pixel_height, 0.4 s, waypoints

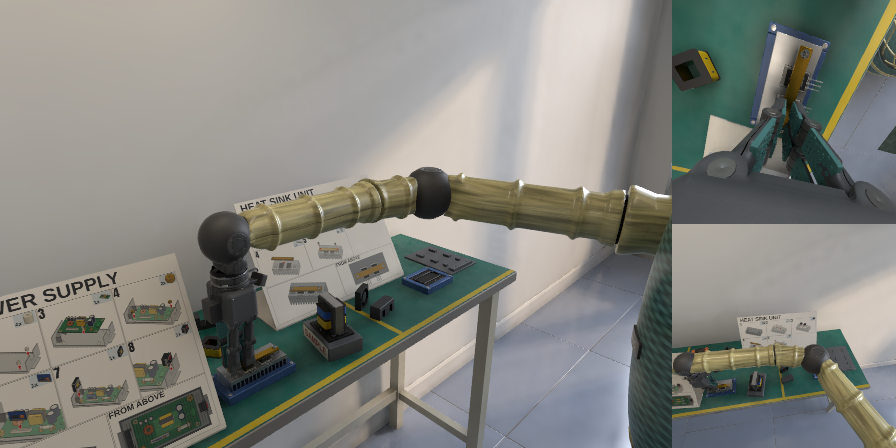R -187 497 701, 0 100 1, 67 1 -75, 8. Base. Camera 566, -1 33 94, 100 2 0

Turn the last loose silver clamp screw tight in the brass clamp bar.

R239360068499594501492 B500500500
